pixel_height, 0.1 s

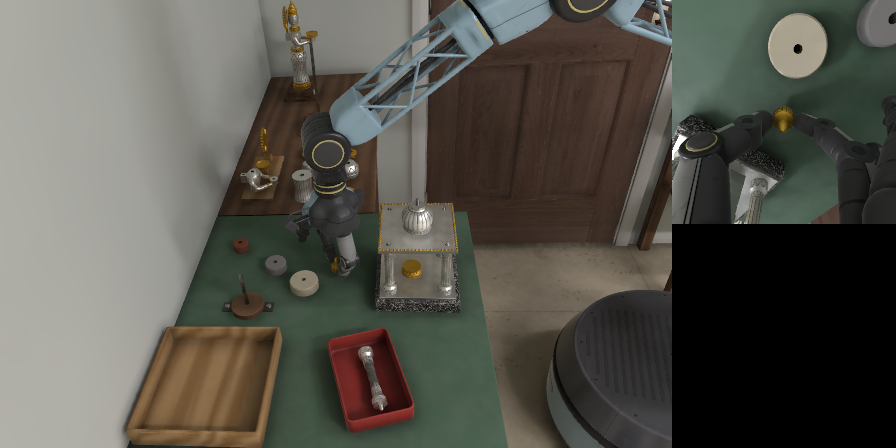R -60 764 838, -1 100 0, -47 0 88, 21, tips 0 -24 176, 30 108 169, 0 20 177, -30 108 169. Camera 808, -5 62 78, 100 8 0

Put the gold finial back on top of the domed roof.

R337245084500500500485t500506498i500492505m500490497r500492505
